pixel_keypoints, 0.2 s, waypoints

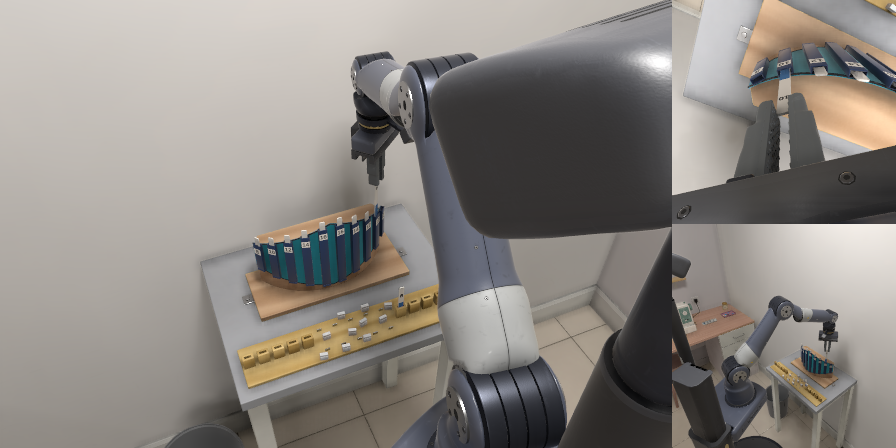R 80 -94 1158, 6 73 68, -49 61 -62, 10. Base. Camera 976, -4 -73 -68

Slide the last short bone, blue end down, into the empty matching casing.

R538370518541440514537449519
